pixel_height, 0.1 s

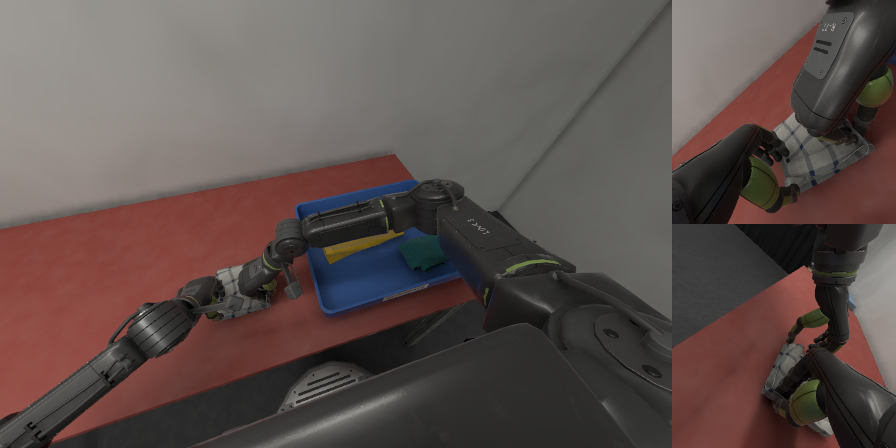R -186 582 225, 0 100 0, -95 0 -30, 1, tips 14 33 124, 19 49 125, 5 48 126, -13 47 122, -28 49 109. L -289 573 199, -2 100 0, 31 0 -95, 41, tips 15 -19 124, 21 -75 126, 4 -75 126, -13 -74 122, -28 -77 109. Base. Camera 608, 0 78 62, 100 0 0

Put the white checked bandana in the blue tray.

R263295026500500500499t504521493i501489495m500493496r500500500l500500500 L217305038499501500501t500500500i500500500m500500500r500500500l500499500 B500500500
